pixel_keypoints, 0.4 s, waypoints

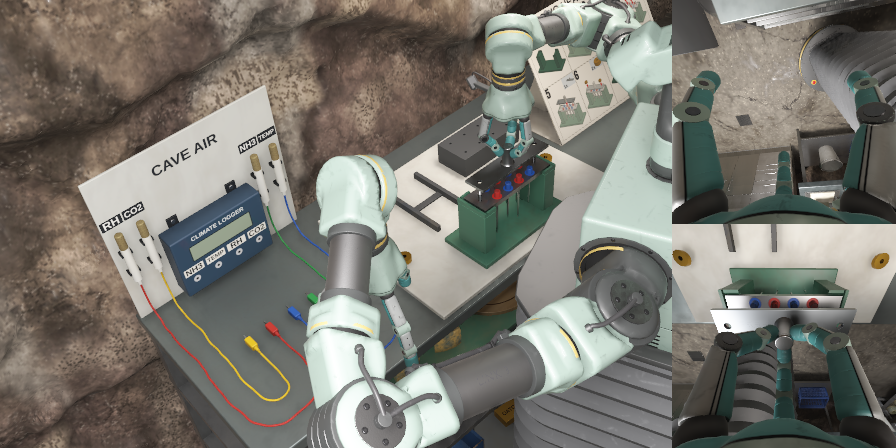R 333 -147 1491, 14 73 67, 98 -21 2, 15, tips 0 -15 146, 14 8 146, -13 8 146. L 57 132 1055, 14 73 67, 50 -64 59, 142, tips 0 82 147, 71 -41 147, -71 -41 147. Base. Camera 1159, -14 -73 -67

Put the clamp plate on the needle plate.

R669319506659398506679392506t500525485i470482476m530482476 L531551500567581500512707500 B500500500
